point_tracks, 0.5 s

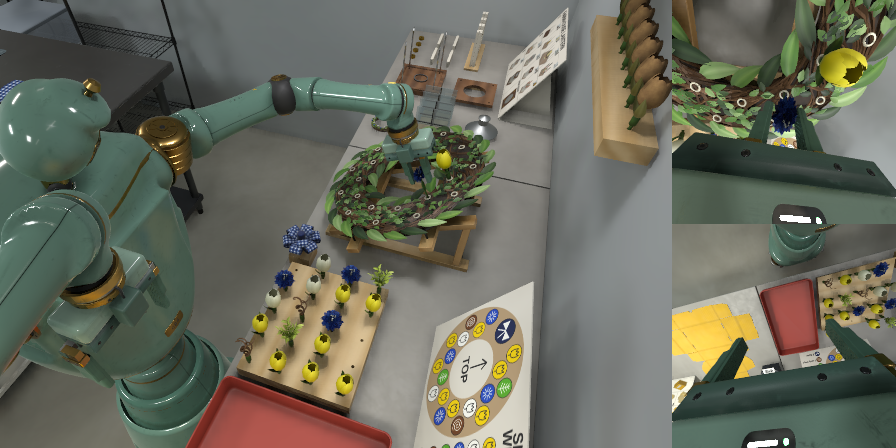R -266 149 594, 1 67 75, 35 -70 62, 110. L 204 -112 1093, 39 72 57, 86 -5 -52, 30. Base. Camera 971, -1 -67 -75
0: (95.8, 284.4, 0.505)
1: (99.6, 381.3, 0.554)
2: (161.6, 296.3, 0.635)
10: (404.6, 135.3, 1.025)
11: (429.4, 175.6, 1.080)
12: (409.6, 177.7, 1.106)
base: (0.000, 0.000, 0.000)

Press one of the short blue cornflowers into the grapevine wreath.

0: (95.6, 284.4, 0.505)
1: (99.5, 381.4, 0.554)
2: (161.5, 296.3, 0.635)
10: (405.8, 140.5, 1.032)
11: (429.9, 180.3, 1.088)
12: (411.2, 182.2, 1.113)
